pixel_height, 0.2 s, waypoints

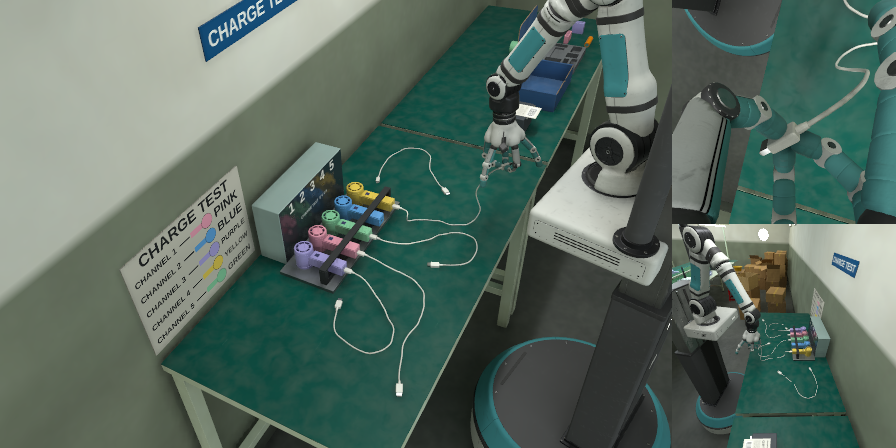R 402 1034 1396, 9 99 -13, -37 16 92, 7, tips 0 -11 132, 90 -29 145, 7 10 132, -7 9 133, -90 -29 145. Base. Camera 1218, -5 65 76, 100 7 0

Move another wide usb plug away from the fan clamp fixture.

R505169159501502501493t500507495i500500500m497494496r504493495l500500500
